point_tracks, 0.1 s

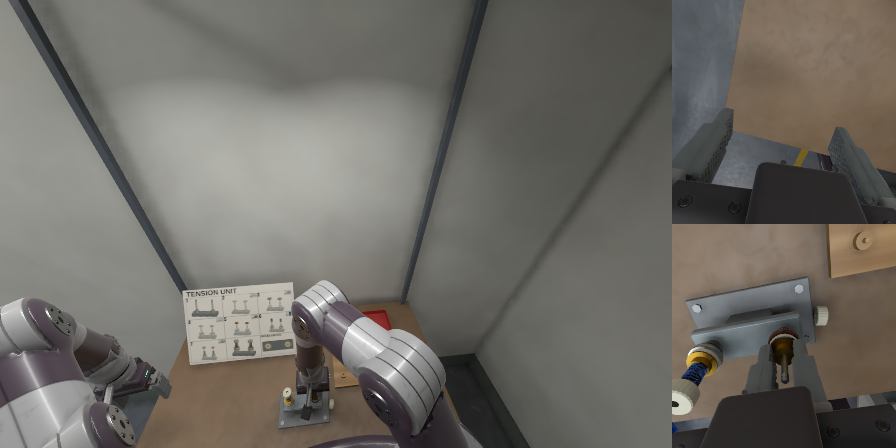R -68 544 718, 0 83 55, 99 -6 8, 19. L -516 465 605, 0 83 56, 97 -13 19, 94. Base. Camera 962, 0 -83 -56
0: (311.5, 375.7, 0.652)
1: (307.7, 393.5, 0.717)
2: (319.9, 392.0, 0.720)
10: (120.2, 375.3, 0.538)
11: (167.6, 389.7, 0.615)
12: (119.7, 401.1, 0.594)
base: (0.000, 0.000, 0.000)

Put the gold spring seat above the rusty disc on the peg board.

0: (310.9, 370.9, 0.636)
1: (307.9, 389.4, 0.701)
2: (318.6, 388.1, 0.704)
10: (120.3, 375.2, 0.538)
11: (167.6, 389.7, 0.616)
12: (119.7, 401.1, 0.594)
